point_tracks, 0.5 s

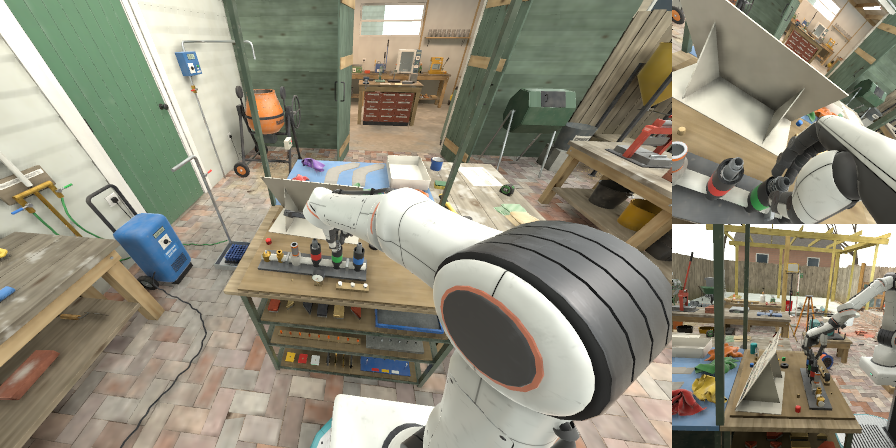R 2 69 793, 2 75 66, 33 -63 71, 18, tips 21 47 177, 34 86 178, 9 87 177, -15 61 79, -31 59 72. Base. Head 6 40. Camera 712, 0 -77 -64
0: (335.0, 216.3, 0.714)
1: (333.7, 246.2, 0.780)
2: (337.2, 238.9, 0.807)
3: (0.021, 0.047, 0.177)
4: (0.034, 0.086, 0.178)
5: (0.009, 0.087, 0.177)
6: (-0.015, 0.061, 0.079)
7: (-0.031, 0.059, 0.072)
base: (0.000, 0.000, 0.000)
head: (0.113, 0.692)

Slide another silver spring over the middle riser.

0: (335.0, 215.8, 0.713)
1: (333.6, 246.1, 0.777)
2: (337.4, 238.1, 0.806)
3: (0.021, 0.045, 0.177)
4: (0.034, 0.088, 0.178)
5: (0.009, 0.089, 0.178)
7: (-0.031, 0.059, 0.073)
